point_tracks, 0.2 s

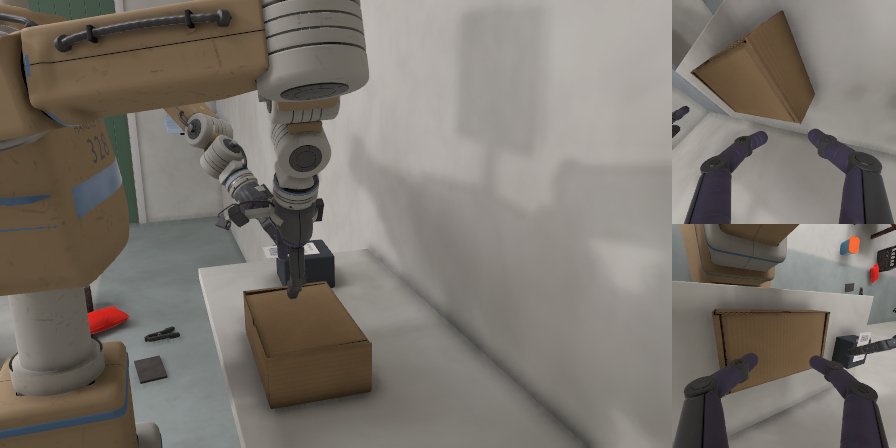R -72 68 892, -12 72 69, -25 -69 68, 59, tips 0 -38 146, 0 38 147. L -88 46 1119, 58 76 -30, 20 22 96, 46, tips 0 36 146, 0 -27 147. Base. Camera 509, -1 -96 -29
0: (292.4, 210.0, 0.810)
1: (292.2, 289.4, 0.866)
2: (281.8, 249.7, 0.919)
3: (0.000, -0.038, 0.146)
4: (0.000, 0.038, 0.147)
10: (252.7, 200.0, 1.154)
11: (292.4, 251.0, 1.150)
12: (282.6, 244.6, 1.087)
13: (0.000, 0.036, 0.146)
14: (0.000, -0.027, 0.147)
base: (0.000, 0.000, 0.000)

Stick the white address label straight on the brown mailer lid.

0: (292.4, 209.9, 0.810)
1: (292.1, 289.3, 0.866)
2: (281.8, 249.6, 0.919)
3: (0.000, -0.037, 0.146)
10: (237.5, 198.4, 1.202)
11: (276.2, 244.8, 1.185)
12: (273.7, 233.4, 1.138)
13: (0.000, 0.024, 0.146)
14: (0.000, -0.023, 0.147)
